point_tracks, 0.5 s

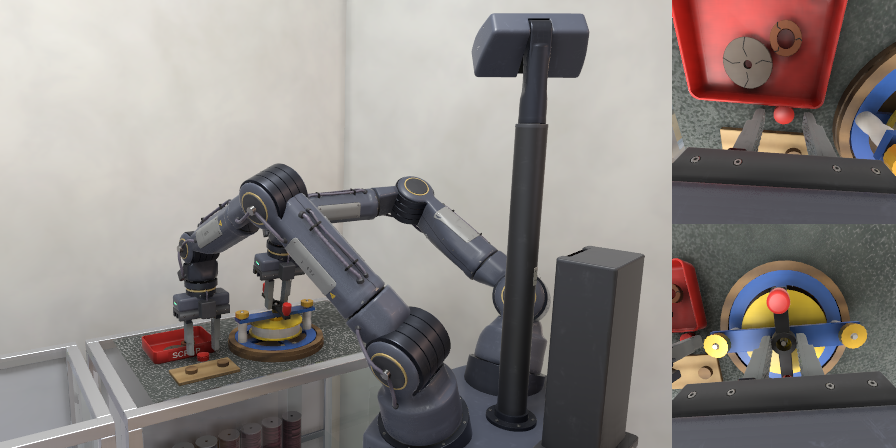R -139 181 1328, -12 93 34, 84 -8 53, 29. L -290 267 1242, -1 98 18, 84 -8 53, 45. Base. Camera 516, 1 -98 -18
0: (280.0, 253.8, 1.287)
1: (265.8, 302.5, 1.315)
2: (284.6, 299.3, 1.341)
10: (200.3, 292.4, 1.220)
11: (216.1, 342.5, 1.259)
12: (187.3, 348.4, 1.224)
base: (0.000, 0.000, 0.000)

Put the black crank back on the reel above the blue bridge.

0: (275.1, 252.7, 1.308)
1: (270.8, 303.1, 1.326)
2: (278.5, 301.8, 1.337)
10: (200.4, 299.0, 1.223)
11: (216.0, 348.8, 1.261)
12: (187.3, 354.9, 1.227)
